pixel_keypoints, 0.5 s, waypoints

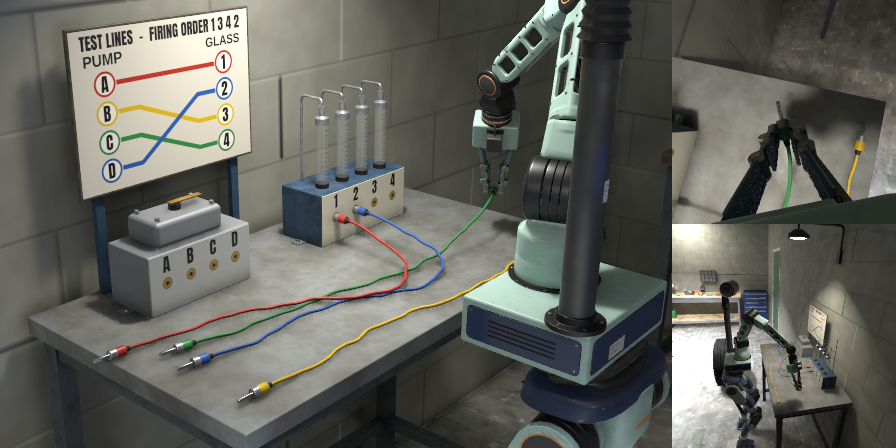R 354 -88 2108, 8 75 66, 97 8 -21, 17. Base. Camera 1627, 0 -94 -35

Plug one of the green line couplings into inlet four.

R633371496617436492625435499 B500500500
